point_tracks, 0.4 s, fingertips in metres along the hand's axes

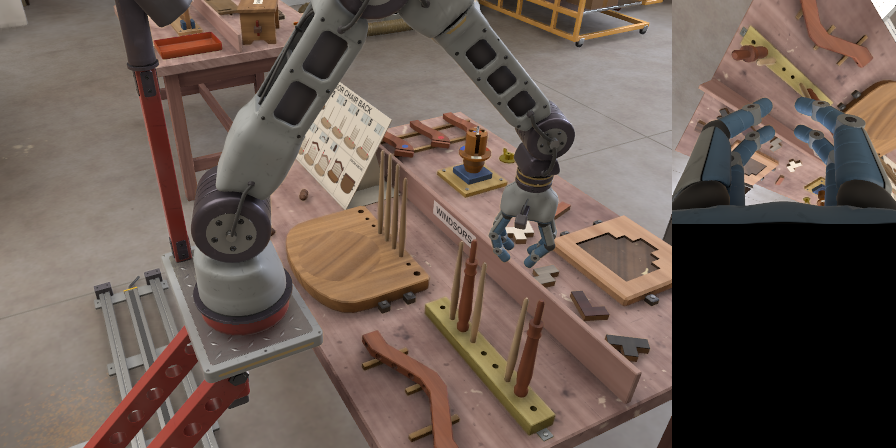R 337 51 1118, 3 80 60, -92 -22 34, 24, tips 19 -20 146, 18 20 146, -18 20 146, -18 -19 146. Base. Camera 1012, -2 -82 -57
0: (529.2, 196.7, 1.046)
1: (530.7, 253.4, 1.111)
2: (506.3, 247.7, 1.126)
3 thumb: (0.019, -0.020, 0.146)
4 index: (0.018, 0.020, 0.146)
5 middle: (-0.018, 0.020, 0.146)
6 ring: (-0.018, -0.019, 0.146)
base: (0.000, 0.000, 0.000)

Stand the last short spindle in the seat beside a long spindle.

0: (539.8, 216.6, 1.033)
1: (541.0, 271.8, 1.100)
2: (515.9, 268.0, 1.110)
5 middle: (-0.018, 0.019, 0.146)
6 ring: (-0.018, -0.020, 0.147)
